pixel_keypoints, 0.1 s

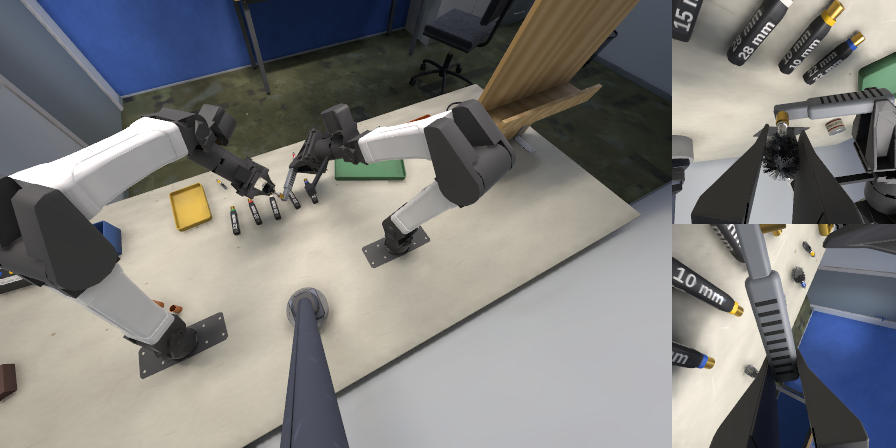R -121 -163 678, -78 -5 62, -57 -35 -75, 21. L -182 -96 623, 66 38 64, 50 -87 0, 27. Camera 626, 0 -47 -88

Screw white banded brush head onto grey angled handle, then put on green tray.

R489409500462420496454411506 L389408499438430498427460499
